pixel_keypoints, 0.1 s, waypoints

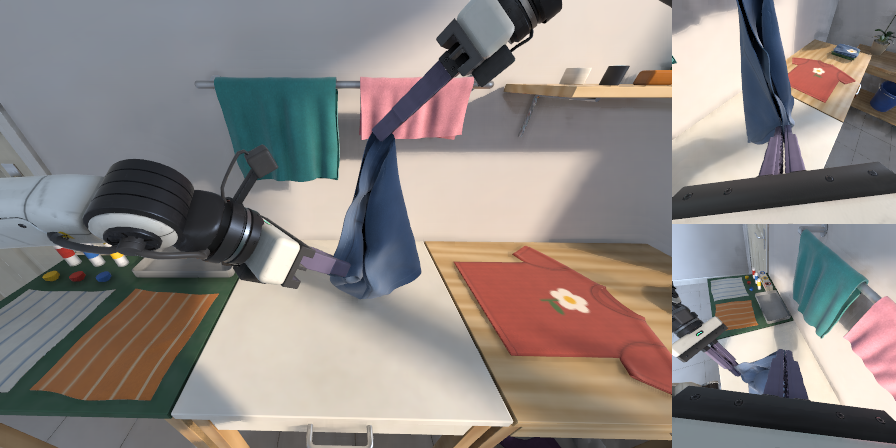R 75 -148 351, -59 41 70, 50 -50 71, 3. L 5 70 370, 64 33 69, 63 29 -72, 4. Base. Head 0 33. Camera 1313, 0 -84 -55

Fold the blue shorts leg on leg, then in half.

R630264556555364551559361540 L463531457524567462512557473 B500500500 E500505
